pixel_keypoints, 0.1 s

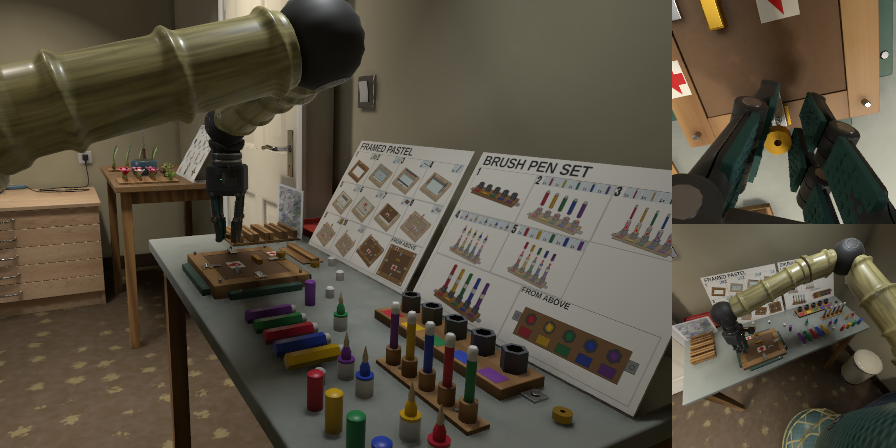R -235 17 1115, -2 98 21, -100 -3 2, 19. Camera 1124, 2 -98 -21

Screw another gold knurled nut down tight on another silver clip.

R391430500397512501388511500
